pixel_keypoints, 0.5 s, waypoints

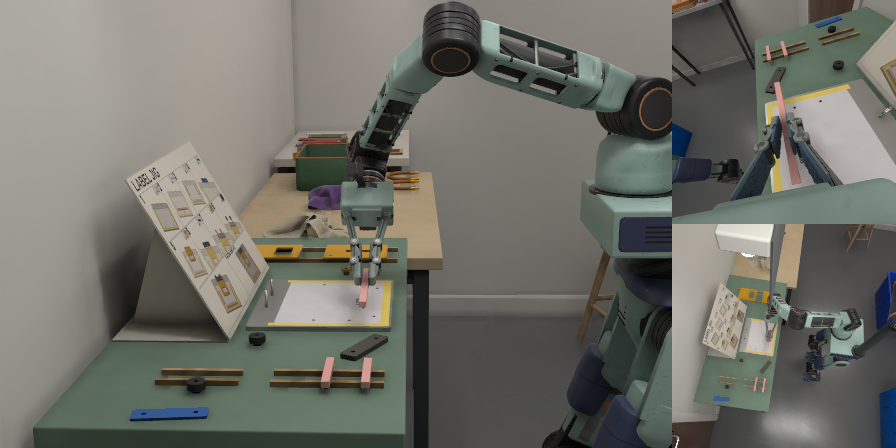R 50 83 1583, -5 79 -61, -100 -1 7, 11. Base. Camera 514, -2 -97 -23

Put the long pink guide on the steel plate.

R540501532544580533532579533 B500500500
